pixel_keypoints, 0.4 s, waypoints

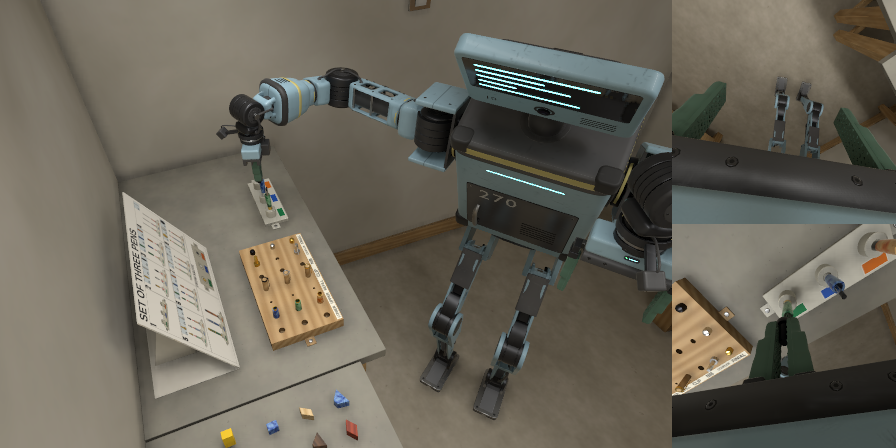R -225 -141 1358, 3 73 68, -1 -68 73, 8. L 408 111 712, 2 73 69, -85 -35 39, 110. Base. Camera 988, -2 -73 -68

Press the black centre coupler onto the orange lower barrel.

R408330573413384572414380566 L799524500 B500500500
